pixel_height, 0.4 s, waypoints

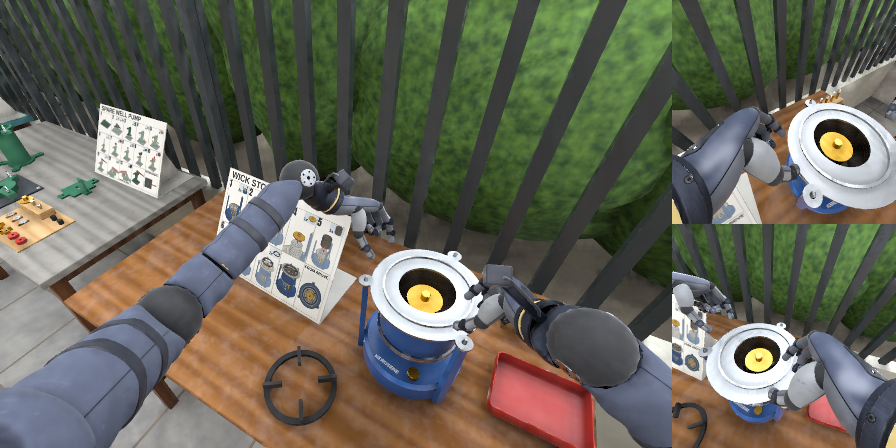R 216 459 324, -41 86 29, 51 -5 86, 32, tips 15 15 124, 15 79 125, 6 44 75, -9 41 66, -21 39 59. L 94 481 501, 40 82 -41, -71 0 -70, 32, tips 15 -14 124, 15 -79 125, 6 -43 75, -10 -41 66, -21 -39 60. Base. Head 16 40. Camera 763, 0 65 76, 100 0 0

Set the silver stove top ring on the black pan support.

R496308287501511510501t500500500i500500500m500500500r500500500l500500500 L379244281500500500501t500500500i500500500m500500500r500500500l500500499
